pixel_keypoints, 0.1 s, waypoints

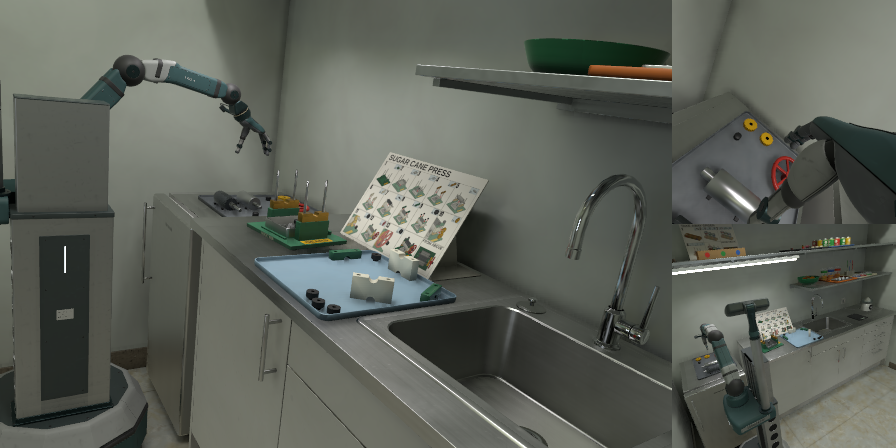R -321 -279 2121, -14 95 28, 84 -3 54, 96, tips 16 -12 123, 21 106 124, 4 106 125. Base. Camera 1371, 12 -96 -25

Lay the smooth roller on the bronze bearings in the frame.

R418368507403414509426415504t499514501i500487501m500485500 B501500500
